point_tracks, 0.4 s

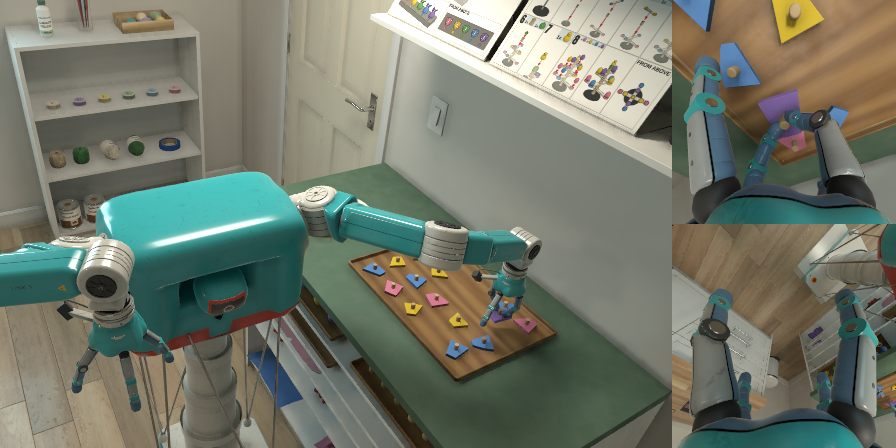R -345 240 958, -9 82 57, 87 -22 44, 126, tips 0 -73 123, 72 0 123, 0 72 123, -72 0 123. L 433 225 1540, -8 82 57, -69 -46 56, 6, tips 0 10 123, 83 0 119, 0 -9 123, -83 0 118. Base. Camera 1094, 9 -82 -57
0: (114.1, 316.9, 0.890)
1: (75.8, 385.5, 0.926)
2: (168.0, 356.0, 0.991)
3: (0.000, -0.073, 0.123)
4: (0.072, 0.000, 0.123)
5: (0.000, 0.072, 0.123)
6: (-0.072, 0.000, 0.123)
10: (511.6, 273.6, 1.471)
11: (495.9, 306.1, 1.547)
12: (504.3, 311.5, 1.532)
13: (0.000, 0.010, 0.123)
14: (0.083, 0.000, 0.119)
15: (0.000, -0.009, 0.123)
16: (-0.083, 0.000, 0.118)
base: (0.000, 0.000, 0.000)

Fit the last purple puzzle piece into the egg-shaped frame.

0: (114.0, 316.9, 0.890)
1: (75.7, 385.5, 0.926)
2: (168.0, 355.9, 0.991)
10: (481.5, 246.3, 1.528)
11: (468.3, 279.1, 1.603)
12: (474.2, 283.1, 1.592)
13: (0.000, -0.003, 0.115)
14: (0.079, 0.000, 0.121)
15: (0.000, 0.008, 0.111)
16: (-0.079, 0.000, 0.121)
base: (0.000, 0.000, -0.001)
